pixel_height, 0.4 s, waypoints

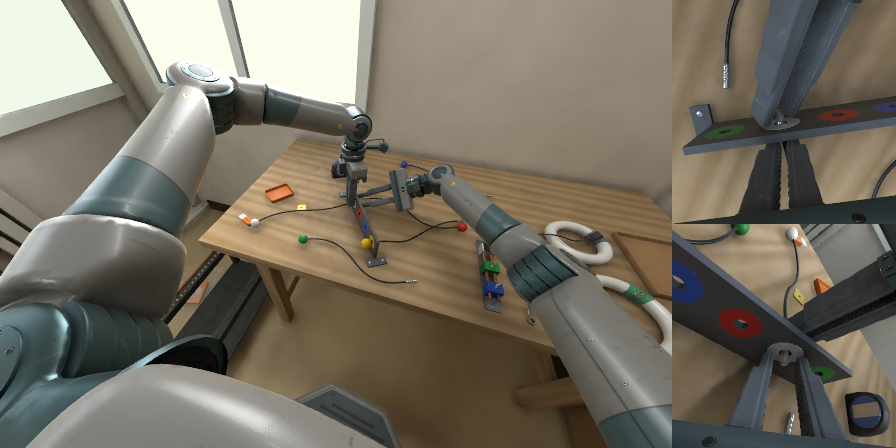R 88 509 593, -84 49 22, -18 -64 75, 25. L 49 501 583, 0 100 0, 23 0 -97, 8. Camera 556, 0 73 69, 100 0 0

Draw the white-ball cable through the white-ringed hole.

R360200047500500500475 L349200056500499500492
